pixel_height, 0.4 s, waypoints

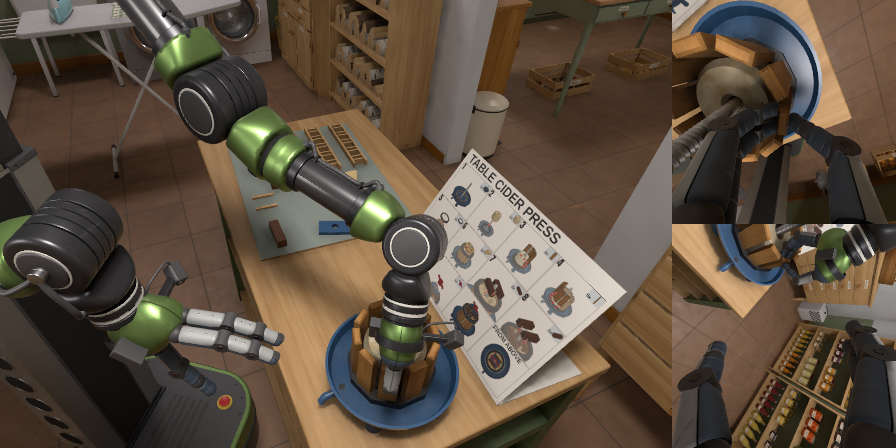R -118 479 273, 77 64 -9, 63 -77 -7, 126, tips 0 -75 146, 12 74 147, -12 74 147. L 92 622 354, 1 99 10, -21 10 -97, 5, tips 0 11 144, 12 -11 146, -12 -12 146. Base. Camera 773, 0 67 74, 100 -1 0

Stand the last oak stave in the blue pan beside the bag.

R234367295500500500500t500500500i500500500m500500500 L390368150502500500499t500501500i500499500m500499500 B500500500
